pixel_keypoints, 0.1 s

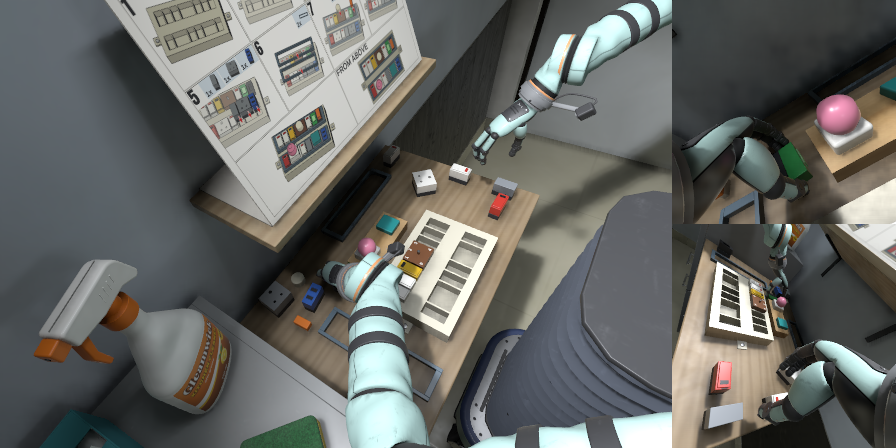R 333 -141 748, 13 60 79, -97 23 -1, 50, tips 13 8 105, 17 71 105, 4 71 106. L 21 116 733, 25 39 89, 88 30 -38, 51, tips 12 -8 104, 18 -71 105, 4 -71 105. Base. Camera 671, -14 -60 -79

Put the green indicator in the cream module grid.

Rt500500500i500500500m500500500 L494561504527596502493576505t500501500i500500500m500500500
